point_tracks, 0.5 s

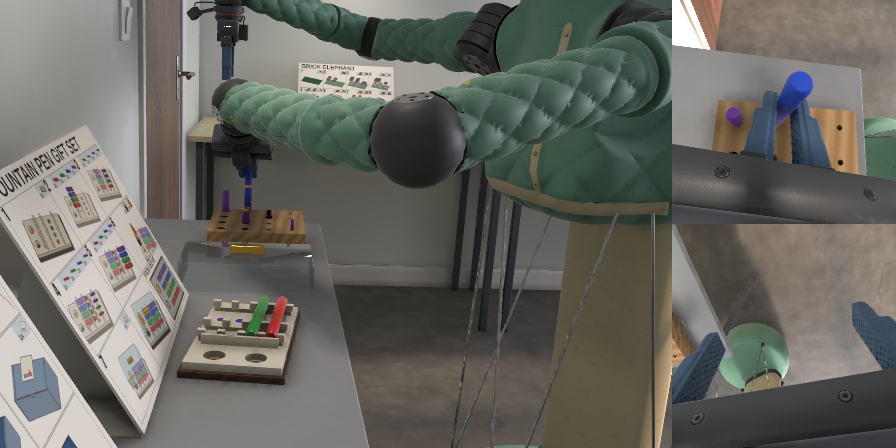R -254 -355 1788, -5 97 25, -8 -25 96, 110. L -175 -106 1517, 0 51 86, 100 6 -3, 14. Camera 422, 5 -97 -25
0: (227.9, 19.5, 1.758)
1: (225.4, 74.0, 1.725)
2: (228.3, 70.6, 1.850)
10: (241.0, 133.2, 1.414)
11: (255.6, 170.3, 1.516)
12: (238.9, 169.4, 1.517)

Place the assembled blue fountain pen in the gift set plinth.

0: (228.0, 19.5, 1.757)
1: (225.5, 73.9, 1.725)
2: (228.4, 70.5, 1.850)
10: (243.0, 97.8, 1.352)
11: (252.3, 149.7, 1.438)
12: (241.8, 149.1, 1.438)
